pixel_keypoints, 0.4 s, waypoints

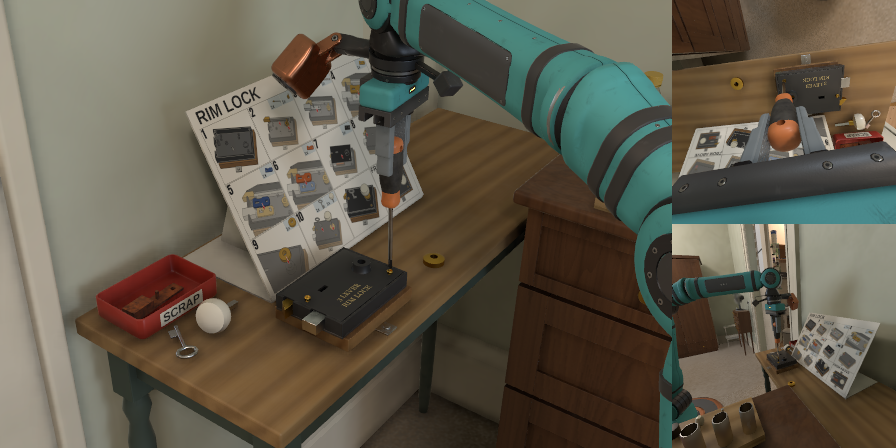R 76 -86 1147, -1 87 50, -51 43 -75, 31. Base. Camera 725, 1 -87 -50

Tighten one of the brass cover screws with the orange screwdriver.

R557282497550404487558413507 B500500500
